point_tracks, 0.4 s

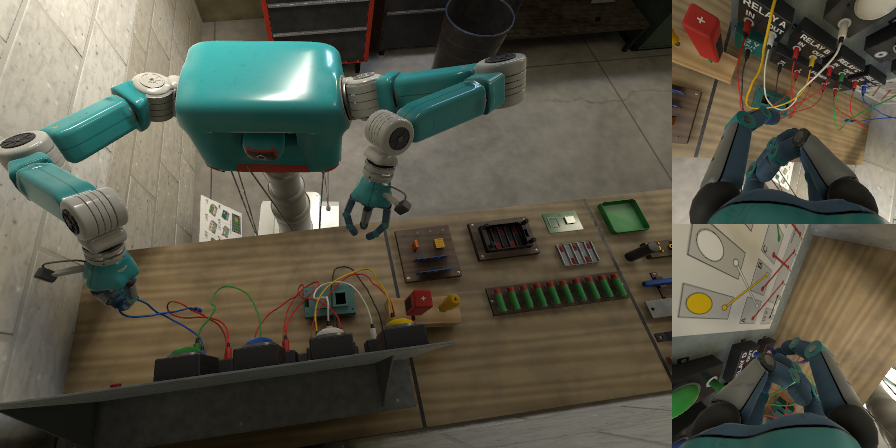R -415 154 663, -18 80 57, 26 -52 81, 0, tips 0 22 80, 5 0 121, 0 -7 98, -5 0 122. L 56 18 727, -19 86 48, -23 44 -87, 0, tips 0 -22 80, 15 0 123, 0 8 98, -15 0 123. Base. Camera 1860, 1 -42 -91
0: (106.3, 256.7, 0.594)
1: (114.6, 307.1, 0.654)
2: (122.7, 299.7, 0.671)
3: (0.000, 0.022, 0.080)
4: (0.005, 0.000, 0.121)
5: (0.000, -0.007, 0.098)
6: (-0.005, 0.000, 0.122)
10: (375.2, 179.1, 0.669)
11: (360.6, 233.6, 0.718)
12: (362.2, 229.2, 0.735)
13: (0.000, -0.022, 0.080)
14: (0.015, 0.000, 0.123)
15: (0.000, 0.008, 0.098)
16: (-0.015, 0.000, 0.123)
base: (0.000, 0.000, 0.000)

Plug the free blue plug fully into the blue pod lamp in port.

0: (108.7, 256.2, 0.589)
1: (115.0, 307.2, 0.648)
2: (123.4, 300.0, 0.664)
3: (0.000, 0.024, 0.085)
4: (0.002, 0.000, 0.120)
5: (0.000, -0.016, 0.087)
6: (-0.002, 0.000, 0.120)
10: (375.2, 179.0, 0.669)
11: (360.6, 233.6, 0.718)
12: (362.2, 229.2, 0.735)
13: (0.000, -0.023, 0.085)
15: (0.000, 0.017, 0.087)
